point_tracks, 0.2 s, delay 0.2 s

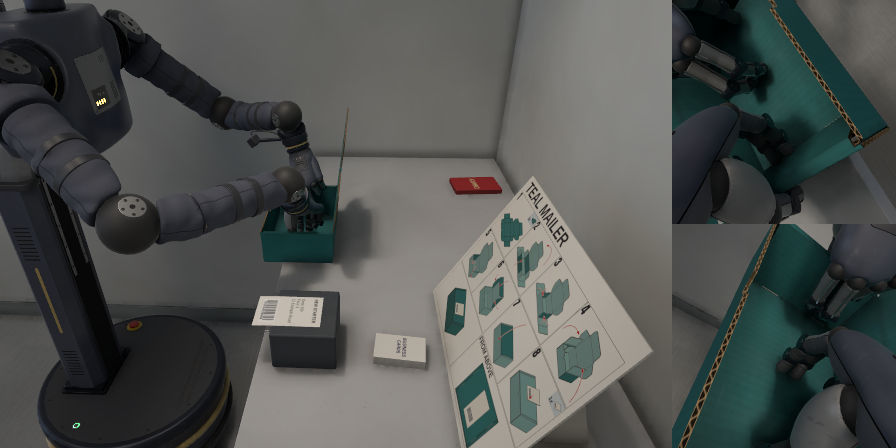R -85 37 1146, 2 86 51, 22 -50 84, 66, tips 15 6 124, 24 86 125, 6 88 125, -10 41 65, -22 40 59. L -63 -68 1271, 30 54 78, -11 -80 59, 27, tips 16 -34 123, 24 -77 125, 7 -77 125, -10 -41 61, -21 -40 55. Base. Camera 1380, -1 -86 -51
0: (296.0, 193.3, 1.085)
1: (293.7, 248.7, 1.110)
2: (304.0, 229.4, 1.182)
3: (0.015, 0.006, 0.124)
4: (0.024, 0.086, 0.125)
5: (0.006, 0.088, 0.125)
6: (-0.010, 0.041, 0.065)
7: (-0.022, 0.040, 0.059)
10: (294.1, 167.9, 1.177)
11: (310.2, 190.0, 1.285)
12: (311.6, 204.0, 1.257)
13: (0.016, -0.034, 0.123)
14: (0.024, -0.077, 0.125)
15: (0.007, -0.077, 0.125)
16: (-0.010, -0.041, 0.061)
17: (-0.021, -0.040, 0.055)
base: (0.000, 0.000, 0.000)

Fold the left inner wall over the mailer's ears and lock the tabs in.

0: (296.0, 198.6, 1.089)
1: (293.2, 254.0, 1.113)
2: (303.7, 234.1, 1.187)
3: (0.015, 0.005, 0.125)
4: (0.024, 0.088, 0.125)
5: (0.006, 0.089, 0.125)
7: (-0.021, 0.040, 0.058)
10: (294.8, 167.3, 1.175)
11: (311.1, 191.8, 1.278)
12: (312.0, 200.4, 1.261)
13: (0.016, -0.048, 0.119)
14: (0.023, -0.067, 0.124)
15: (0.006, -0.065, 0.122)
16: (-0.010, -0.041, 0.060)
17: (-0.021, -0.040, 0.054)
base: (0.000, 0.000, 0.001)
